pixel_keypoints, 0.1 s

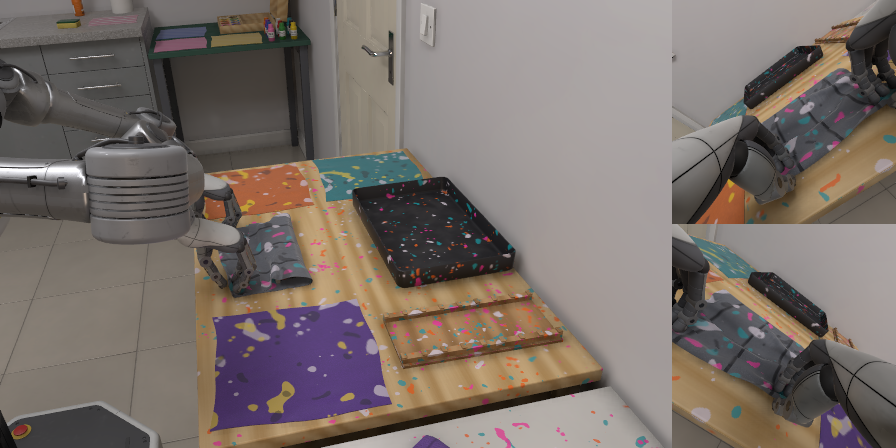R -197 103 1071, 6 86 51, 97 -16 16, 9, tips 17 39 134, 24 63 135, 6 65 135, -11 63 131. L -247 17 1225, 7 88 48, -97 16 -16, 8, tips 17 -39 133, 24 -62 134, 6 -66 135, -11 -62 131. Base. Camera 1427, -4 -87 -49

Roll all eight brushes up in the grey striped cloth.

R382498500387584500398580500t500502499i500498499m500499499r500499500 L371434500373513500390509500t500498500i500500501m500501500r500501500 B500500500
